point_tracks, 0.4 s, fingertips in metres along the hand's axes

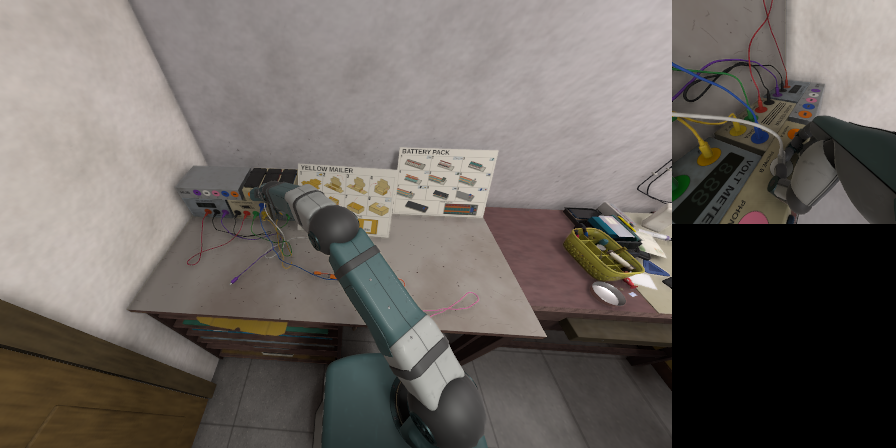R -282 -118 936, 13 -13 98, -99 -6 13, 2, tips 19 35 105, 18 59 108, 6 45 62. Base. Camera 756, 0 -68 -73
0: (253.3, 194.9, 0.818)
1: (269.9, 194.9, 0.934)
2: (265.0, 194.7, 0.937)
3 thumb: (0.019, 0.035, 0.105)
4 index: (0.018, 0.059, 0.108)
5 middle: (0.006, 0.045, 0.062)
base: (0.000, 0.000, 0.000)

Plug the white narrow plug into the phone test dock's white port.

0: (252.6, 196.1, 0.803)
1: (270.4, 196.4, 0.920)
2: (263.5, 196.0, 0.923)
3 thumb: (0.018, 0.030, 0.106)
4 index: (0.018, 0.063, 0.108)
5 middle: (0.006, 0.044, 0.067)
base: (0.000, 0.000, -0.001)
